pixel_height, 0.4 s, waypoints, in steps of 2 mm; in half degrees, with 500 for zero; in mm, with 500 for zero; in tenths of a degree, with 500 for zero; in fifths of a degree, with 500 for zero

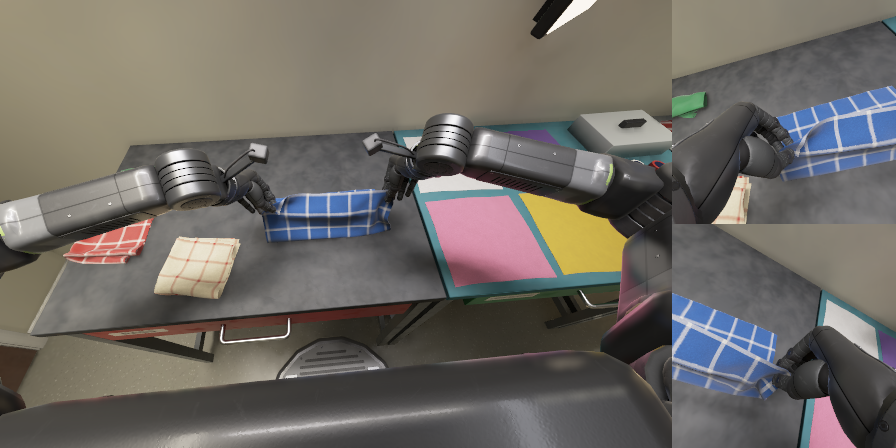R 123 455 376, -14 98 -14, 5 15 99, 0, tips 16 40 125, 22 51 126, 5 47 125, -13 47 122, -28 49 110. L -146 458 344, 39 92 -4, 26 -15 -95, 0, tips 16 -43 123, 21 -58 125, 4 -58 125, -13 -52 122, -27 -55 109. Base. Head -5 56. Camera 1411, 0 84 55, 100 0 0

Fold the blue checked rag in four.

R382191464489499499500t501517494i498489496m500496498r500500500l500500500 L272203464489500500499t500491496i499508497m501503498r500500500l500500500 B500500500 E501500
